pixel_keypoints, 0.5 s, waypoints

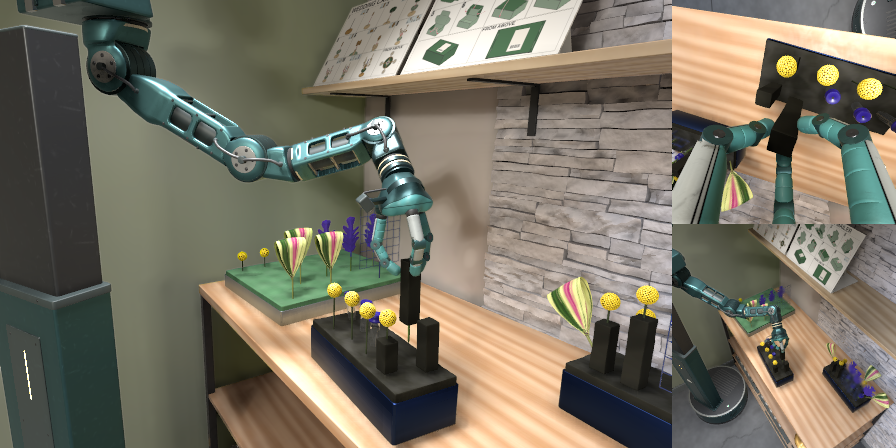R 129 73 796, 13 99 5, -19 -3 98, 27, tips 0 -20 152, 22 13 152, -17 10 152. Base. Camera 489, 1 -98 -21

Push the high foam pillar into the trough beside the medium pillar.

R564471504577575514569571496t500509496i485495494m512495495 B500500500
